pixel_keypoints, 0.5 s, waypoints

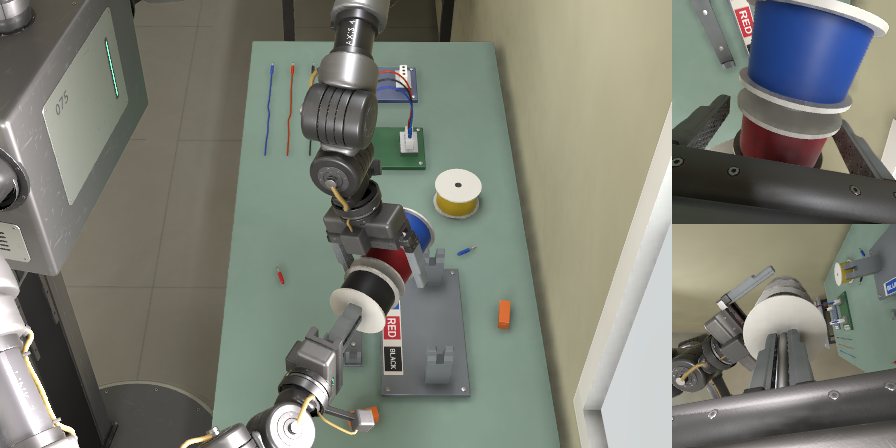R 23 131 1369, 46 -66 59, 0 67 74, 10. L 72 71 1435, 31 74 59, 83 9 -54, 110. Base. Camera 1358, 0 -67 -74

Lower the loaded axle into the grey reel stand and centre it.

R474734501514629501515642496 L523479499574577506521565492 B500500500
